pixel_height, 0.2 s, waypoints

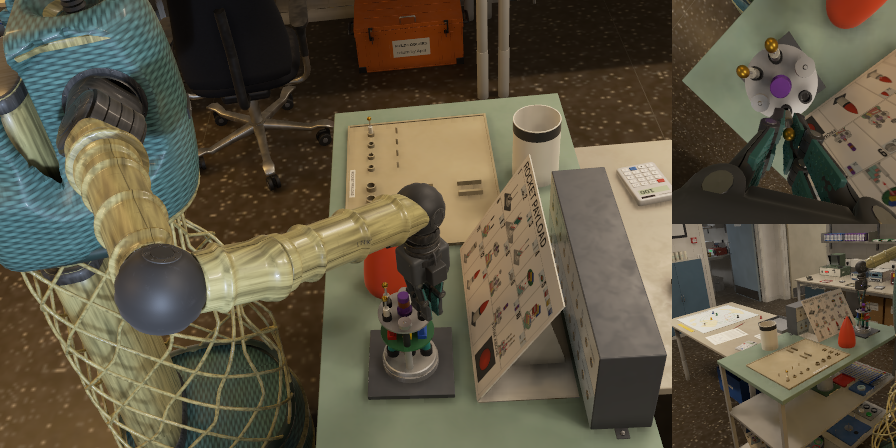R 16 1132 1015, 0 100 0, 85 0 53, 10. Base. Camera 1349, -9 67 74, 99 13 0

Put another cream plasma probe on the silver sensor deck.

R426304213500500500490 B500500500
